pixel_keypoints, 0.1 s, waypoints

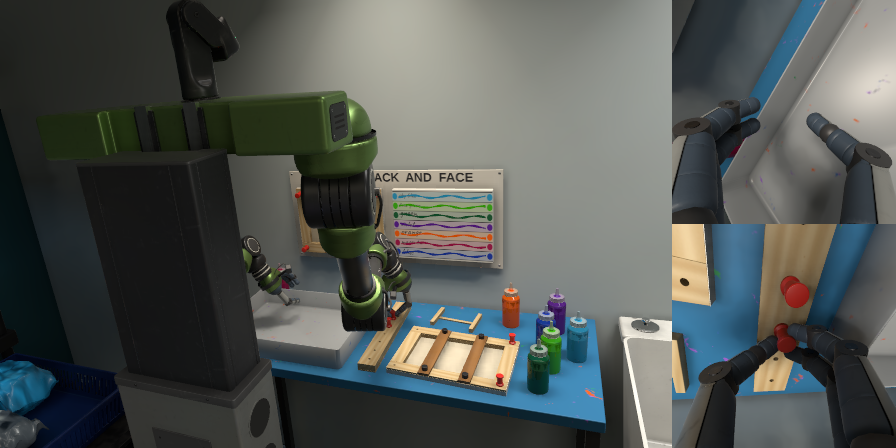R 178 272 1591, -2 88 47, -99 -8 10, 4, tips 0 -12 145, 12 12 147, -12 6 146. L -137 224 1706, 58 39 71, 19 79 -59, 46, tips 0 32 145, 12 -31 147, -12 -31 147. Base. Camera 805, -10 -95 -30

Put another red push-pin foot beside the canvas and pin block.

R558567490558616491553616490t500503499i500496499m500501500 L434582499459610501457588498t500500500i500500499m500500499 B500500500
